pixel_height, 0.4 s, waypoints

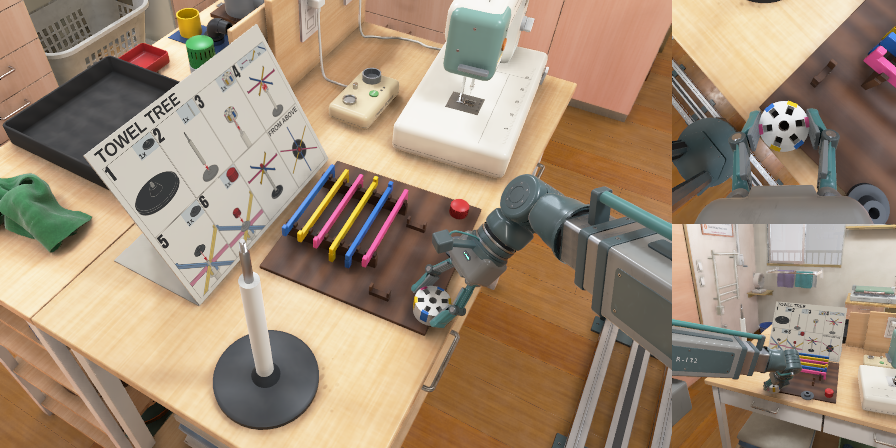R 155 777 531, -57 80 -20, -33 0 94, 56. Camera 808, 0 74 67, 100 0 0

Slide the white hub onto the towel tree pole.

R427286079500500500490
